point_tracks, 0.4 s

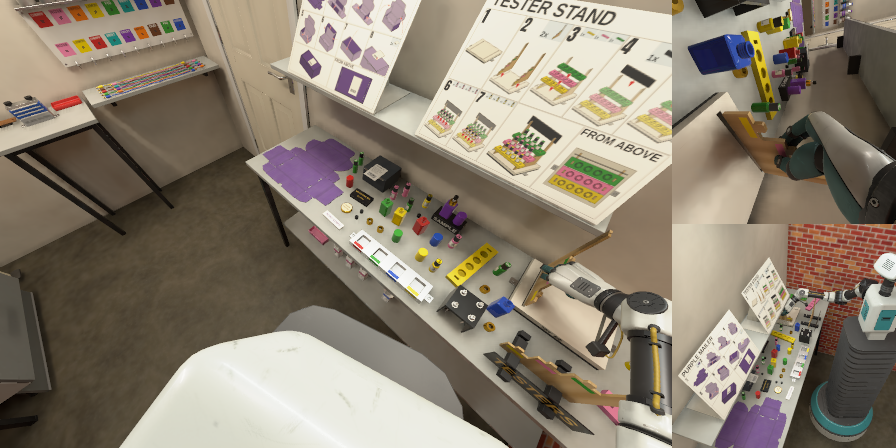R 619 154 642, 43 3 90, -71 -61 35, 1, tips 15 39 124, 24 55 126, 6 56 125, -10 42 56, -22 41 51. Base. Head 26 55. Camera 711, 0 -57 -82
0: (573.2, 286.2, 0.534)
1: (554.8, 279.2, 0.639)
2: (547.0, 274.1, 0.646)
3: (0.015, 0.039, 0.124)
4: (0.024, 0.055, 0.126)
5: (0.006, 0.056, 0.125)
6: (-0.010, 0.042, 0.056)
7: (-0.022, 0.041, 0.051)
base: (0.000, 0.000, 0.000)
head: (0.453, 0.961)

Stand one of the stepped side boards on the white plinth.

0: (570.1, 287.0, 0.543)
1: (552.0, 279.6, 0.648)
2: (544.8, 274.9, 0.655)
3: (0.017, 0.054, 0.119)
4: (0.022, 0.047, 0.122)
5: (0.005, 0.049, 0.122)
6: (-0.011, 0.042, 0.057)
7: (-0.021, 0.041, 0.052)
